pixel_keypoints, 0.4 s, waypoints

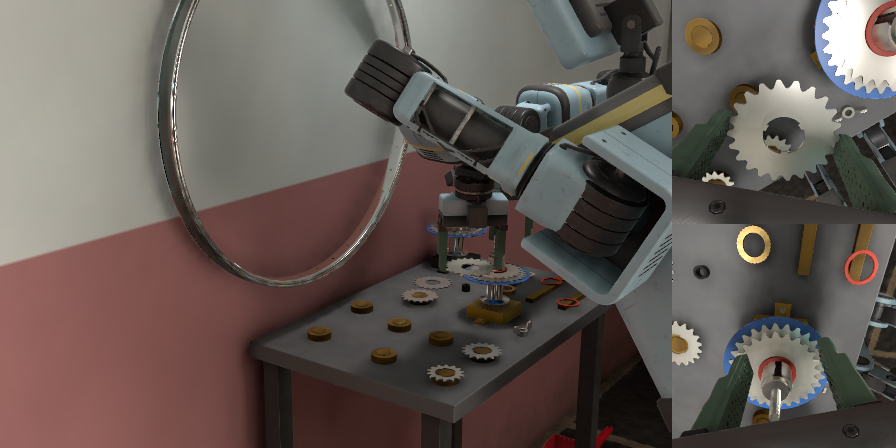R 330 20 1710, 1 97 25, 95 8 -31, 55. L 235 68 1579, 0 95 30, 100 -2 6, 87. Base. Camera 620, -1 -97 -26

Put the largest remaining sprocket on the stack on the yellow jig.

R696456546675540548713548542 L653404535673498538622499536 B500500500
